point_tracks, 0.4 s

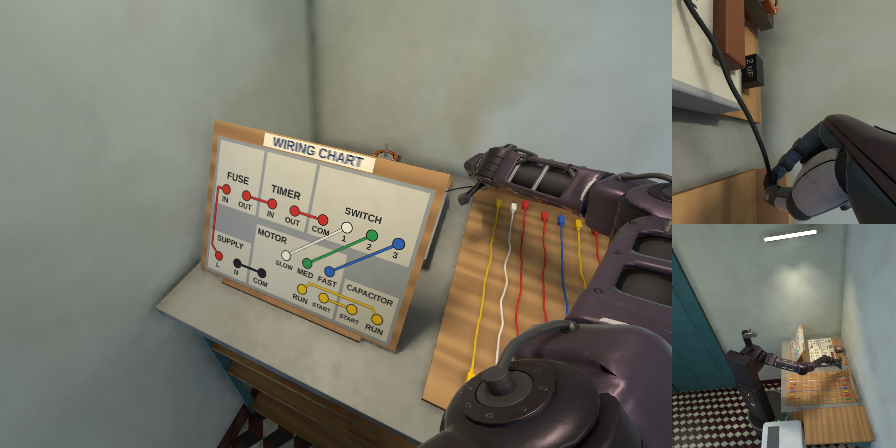R 354 -99 750, 52 40 75, -26 -76 59, 1, tips 12 30 104, 15 49 105, 5 37 53, -8 34 48, -18 34 44. Base. Head -36 44. Camera 515, 0 -72 -69
0: (470.1, 154.8, 0.660)
1: (481.9, 185.6, 0.744)
2: (477.3, 179.8, 0.756)
3: (0.012, 0.030, 0.104)
4: (0.015, 0.049, 0.105)
5: (0.005, 0.037, 0.053)
6: (-0.008, 0.034, 0.048)
7: (-0.018, 0.034, 0.044)
base: (0.000, 0.000, 0.000)
head: (-0.620, 0.761)

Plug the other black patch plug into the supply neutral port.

0: (490.5, 141.9, 0.577)
1: (482.4, 178.3, 0.679)
2: (477.6, 171.4, 0.688)
3: (0.016, 0.045, 0.098)
4: (0.016, 0.035, 0.100)
6: (-0.009, 0.036, 0.047)
7: (-0.018, 0.035, 0.043)
